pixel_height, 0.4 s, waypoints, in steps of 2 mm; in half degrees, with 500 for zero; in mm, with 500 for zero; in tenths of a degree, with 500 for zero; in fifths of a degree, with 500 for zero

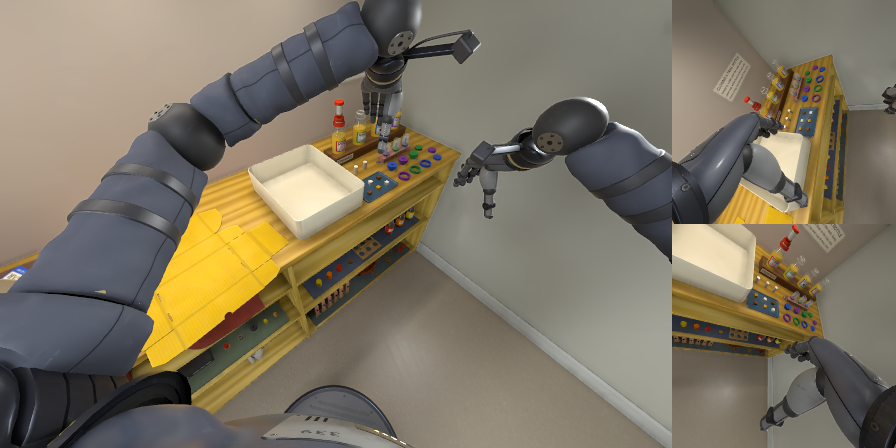R 311 354 395, 13 99 -7, -15 9 98, 96, tips 15 -12 123, 21 106 124, 4 106 125, -13 107 122, -28 104 102. L 101 243 472, 0 100 0, -20 0 -98, 96, tips 15 12 123, 21 -106 124, 4 -106 125, -13 -107 122, -28 -104 102. Base. Head 12 49. Camera 1464, 0 75 66, 100 0 0

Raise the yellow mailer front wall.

R472196555500500500500 L382132611500500500500 B500500643
